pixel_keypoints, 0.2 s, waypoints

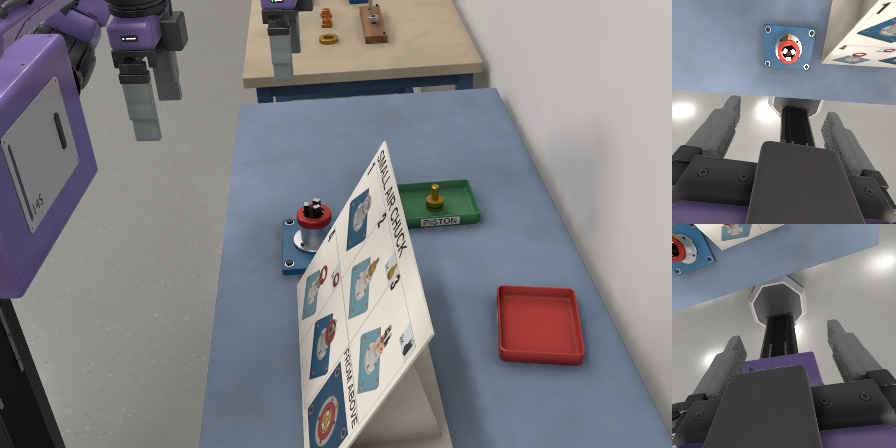R -211 -136 940, 5 82 57, -6 57 -82, 94. L -74 -254 1213, 5 82 57, -6 57 -82, 94. Base. Camera 835, -5 -82 -57

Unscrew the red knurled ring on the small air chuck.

R305182500 L444141500 B500500500
